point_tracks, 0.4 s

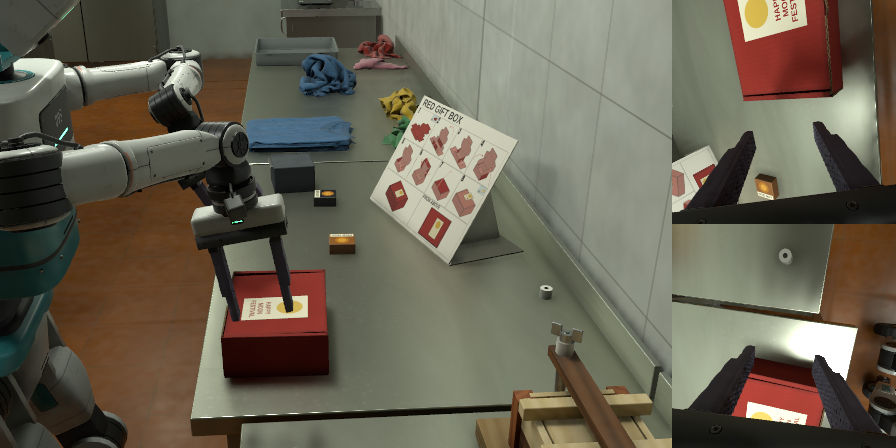R -112 124 1159, 18 90 40, -98 18 4, 70. L -166 -8 1470, 50 79 36, -86 47 17, 70. Base. Camera 750, -1 -92 -40
0: (242.6, 233.8, 1.112)
1: (289.9, 300.3, 1.158)
2: (231.3, 310.6, 1.161)
10: (212.6, 167.5, 1.427)
11: (228.0, 230.0, 1.478)
12: (268.0, 207.5, 1.463)
base: (0.000, 0.000, 0.000)

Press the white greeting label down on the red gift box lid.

done
